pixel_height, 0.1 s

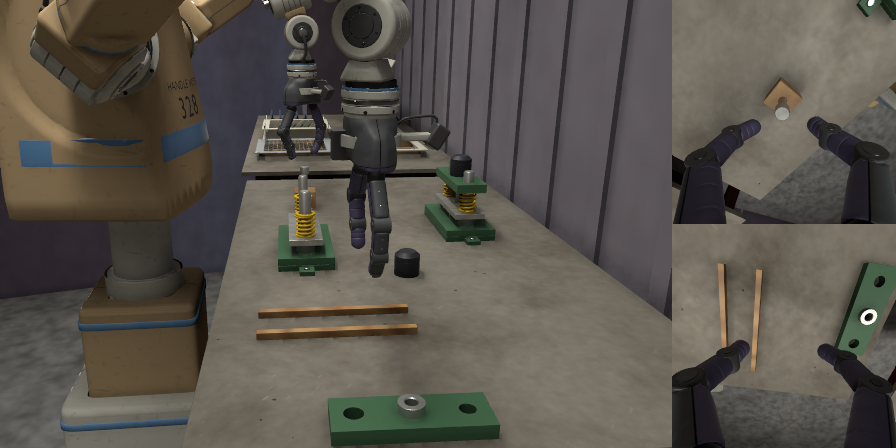R 34 229 641, -1 100 1, 18 1 -98, 68, tips 0 -43 146, 0 42 146. L -69 235 1275, 0 100 0, -69 0 -72, 46, tips 0 31 146, 0 -31 146. Base. Camera 360, 0 30 95, 100 0 0

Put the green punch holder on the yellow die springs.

R381268125499504499501t500500500i500500500 L302149126500500500501t500500500i500499500 B500500500
